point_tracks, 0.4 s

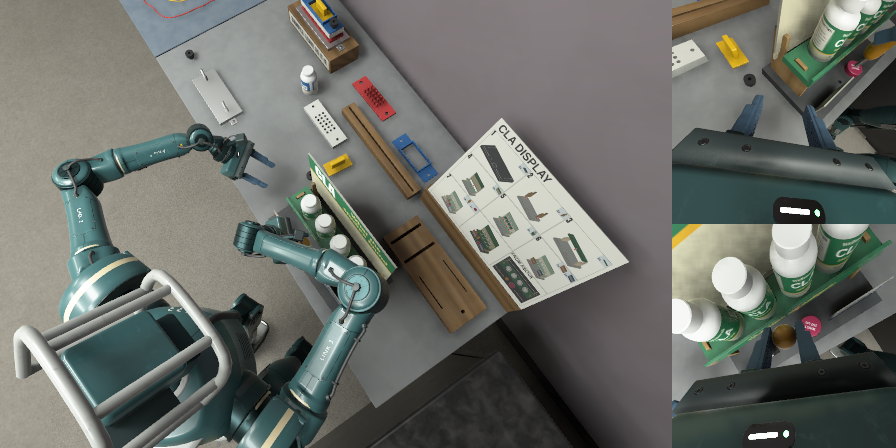R -83 51 1056, 54 10 83, 24 93 -27, 31. L -202 -144 1132, 73 39 56, -28 92 -27, 56. Base. Camera 2005, -1 -28 -96
0: (274.4, 238.7, 0.956)
1: (302.2, 233.0, 1.063)
2: (306.3, 250.7, 1.049)
10: (228.9, 153.1, 1.064)
11: (261.0, 185.1, 1.121)
12: (269.7, 162.0, 1.142)
base: (0.000, 0.000, 0.000)

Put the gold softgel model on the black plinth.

0: (273.0, 236.2, 0.991)
1: (301.3, 237.1, 1.094)
2: (302.5, 243.9, 1.088)
10: (228.8, 153.1, 1.064)
11: (260.9, 185.1, 1.121)
12: (269.6, 162.0, 1.142)
